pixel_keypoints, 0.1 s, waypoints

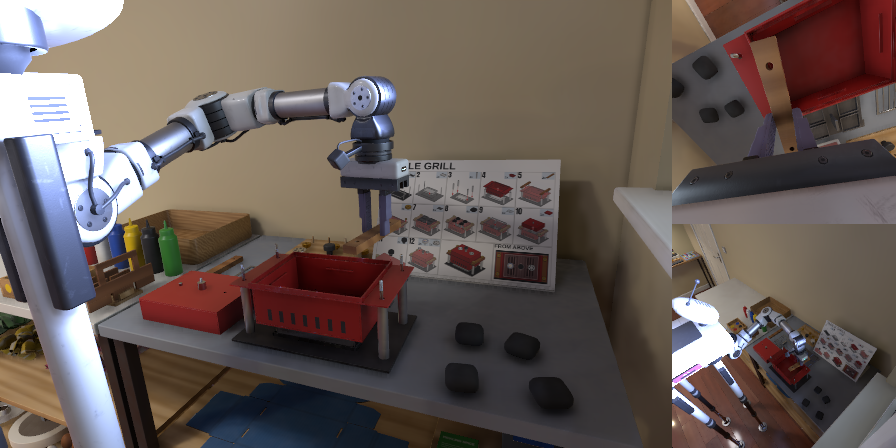R 71 6 752, 6 96 28, -84 -11 54, 25. Base. Camera 423, -6 -96 -28

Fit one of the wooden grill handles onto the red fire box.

R553416444561522456550520435 B501501500
